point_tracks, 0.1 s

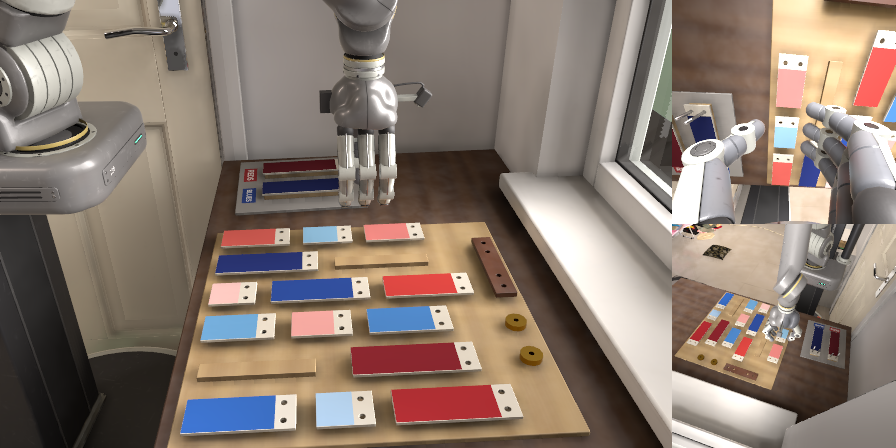R 42 -66 991, 1 87 50, 7 50 -86, 51, tips 0 -38 176, 30 37 178, 0 36 178, -30 36 178. Camera 548, -2 -87 -50
0: (362.1, 109.6, 0.931)
1: (358.7, 172.2, 1.022)
2: (363.7, 192.0, 0.960)
3: (0.000, -0.038, 0.176)
4: (0.030, 0.037, 0.178)
5: (0.000, 0.036, 0.178)
6: (-0.030, 0.036, 0.178)

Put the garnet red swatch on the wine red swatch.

0: (374.1, 122.8, 0.889)
1: (369.5, 187.1, 0.979)
2: (375.5, 208.7, 0.917)
3: (0.000, -0.039, 0.176)
5: (0.000, 0.037, 0.178)
